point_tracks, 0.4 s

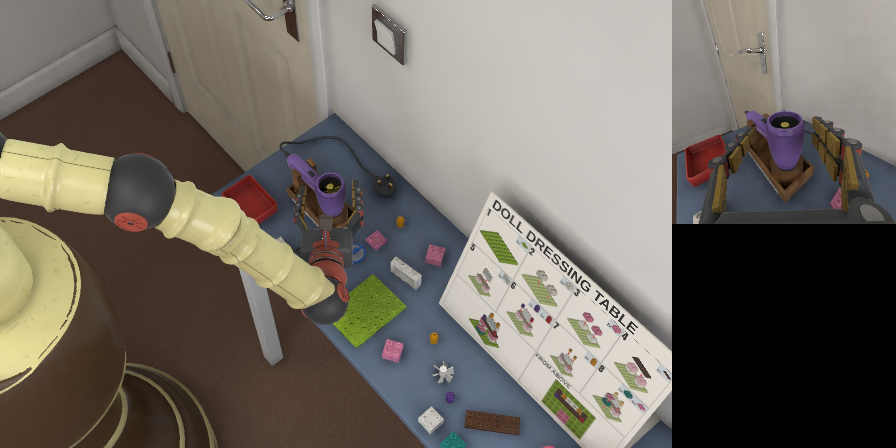R -13 -58 1796, 2 -69 73, 100 -2 -6, 90. Base. Camera 2392, -5 -53 -85
0: (326.5, 236.3, 1.709)
1: (300.2, 193.7, 1.799)
2: (356.7, 192.3, 1.793)
base: (0.000, 0.000, 0.000)

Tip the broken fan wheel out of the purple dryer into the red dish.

0: (326.1, 236.9, 1.715)
1: (300.0, 194.3, 1.805)
2: (356.3, 193.1, 1.799)
